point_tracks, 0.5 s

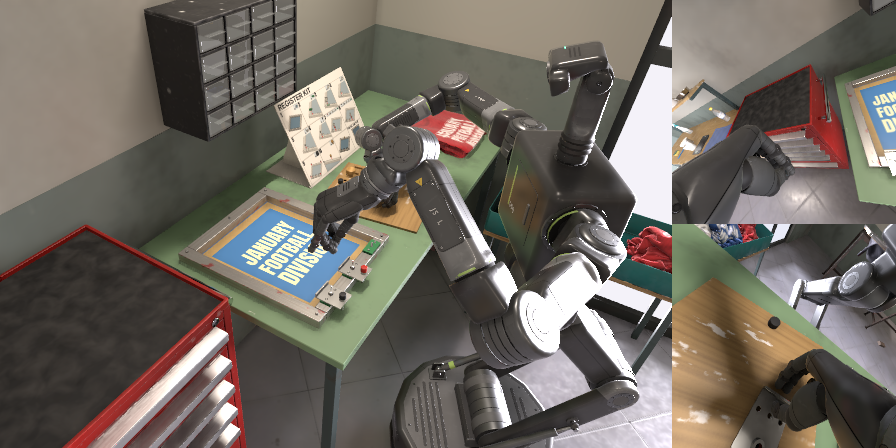R 149 -77 1655, -22 70 68, 83 51 -25, 16, tips 15 31 124, 23 61 125, 6 62 125, -10 40 66, -21 39 60. L 0 26 900, -5 79 61, 100 5 2, 0, tips 13 -48 121, 21 -45 123, 5 -51 125, -12 -51 122, -28 -88 110. Base. Camera 975, 5 -79 -61
0: (391.7, 171.0, 1.574)
1: (376.0, 196.6, 1.660)
2: (385.4, 202.1, 1.651)
3: (0.015, 0.031, 0.124)
4: (0.023, 0.061, 0.125)
5: (0.006, 0.062, 0.125)
6: (-0.010, 0.040, 0.066)
7: (-0.021, 0.039, 0.060)
10: (338.9, 181.0, 0.826)
11: (340.8, 238.0, 0.900)
12: (329.6, 237.5, 0.900)
13: (0.013, -0.048, 0.121)
14: (0.021, -0.045, 0.123)
15: (0.005, -0.051, 0.125)
16: (-0.012, -0.051, 0.122)
17: (-0.028, -0.088, 0.110)
base: (0.000, 0.000, 0.000)

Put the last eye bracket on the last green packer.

0: (391.4, 171.6, 1.576)
1: (377.4, 198.1, 1.660)
2: (383.3, 201.6, 1.654)
3: (0.015, 0.039, 0.124)
4: (0.023, 0.054, 0.126)
5: (0.006, 0.054, 0.125)
10: (338.4, 181.0, 0.826)
11: (340.6, 238.0, 0.900)
12: (329.0, 237.4, 0.900)
13: (0.021, -0.082, 0.098)
14: (0.019, -0.027, 0.113)
15: (0.005, -0.038, 0.118)
17: (-0.027, -0.087, 0.110)
